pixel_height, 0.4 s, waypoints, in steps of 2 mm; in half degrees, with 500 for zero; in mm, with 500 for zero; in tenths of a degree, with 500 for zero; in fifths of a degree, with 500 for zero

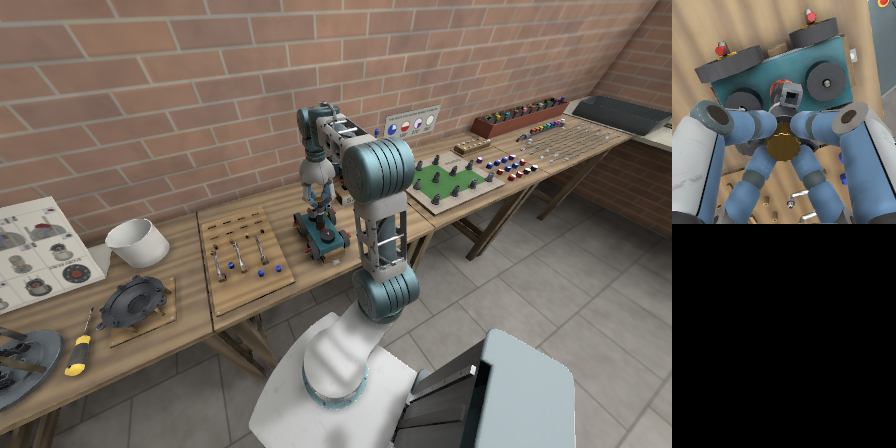R -58 497 586, 0 100 0, -60 0 -80, 24, tips 0 -22 157, 21 0 158, 0 21 157, -22 0 158. Base. Head -54 46. Camera 1558, 0 72 69, 100 0 0

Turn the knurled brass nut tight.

R318199530500608500482t500521489i469500481m500472482r532500481 B500500500
